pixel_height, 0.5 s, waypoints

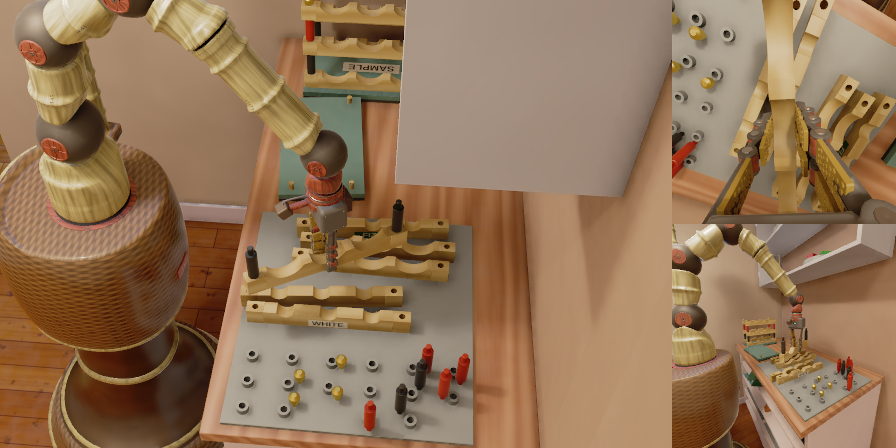R -25 1316 1056, 1 100 -1, -38 1 93, 25. Base. Camera 1484, 0 76 65, 100 1 0

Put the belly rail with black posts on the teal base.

R332191142500434501475 B500500500
